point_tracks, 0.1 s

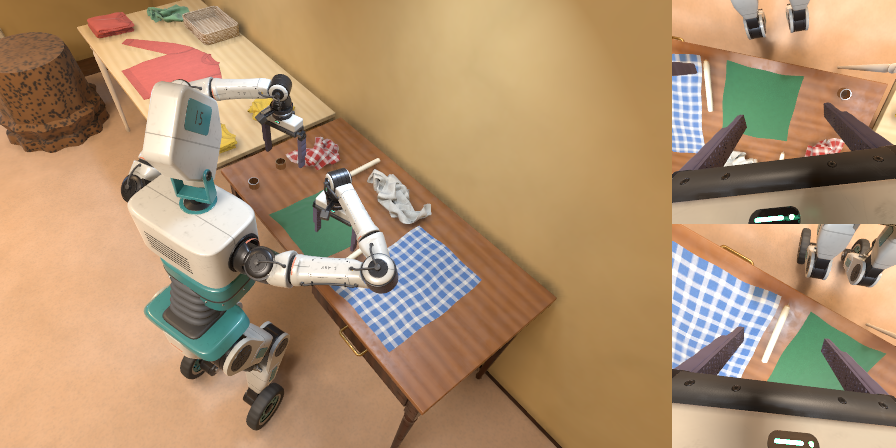R -2 42 1443, -3 64 77, -83 -45 33, 128. L -172 -231 1487, -4 64 77, -83 -44 33, 128. Base. Camera 2118, 3 -64 -77
0: (335.7, 211.8, 1.351)
1: (353.6, 246.4, 1.418)
2: (315.9, 225.8, 1.468)
10: (282.0, 125.3, 1.395)
11: (266.8, 145.7, 1.512)
12: (301.7, 163.0, 1.462)
base: (0.000, 0.000, 0.000)

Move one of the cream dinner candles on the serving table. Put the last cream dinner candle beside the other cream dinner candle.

0: (335.7, 211.8, 1.351)
1: (353.6, 246.5, 1.418)
2: (315.9, 225.9, 1.467)
10: (281.8, 125.3, 1.394)
11: (266.7, 145.7, 1.511)
12: (301.7, 163.0, 1.462)
base: (0.015, -0.001, -0.103)
